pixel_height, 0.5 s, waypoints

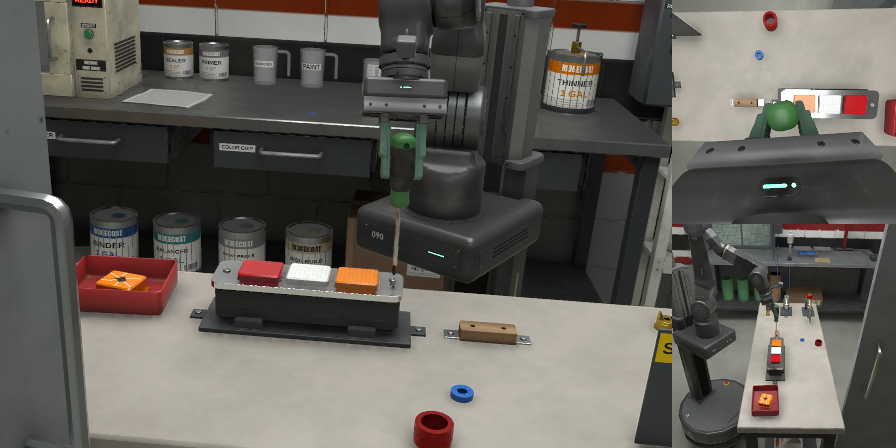R 102 303 1010, 1 92 -40, -100 0 -1, 33. Base. Camera 546, 2 36 93, 100 -5 0

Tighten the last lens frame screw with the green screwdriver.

R399169242501391501490 B500500500
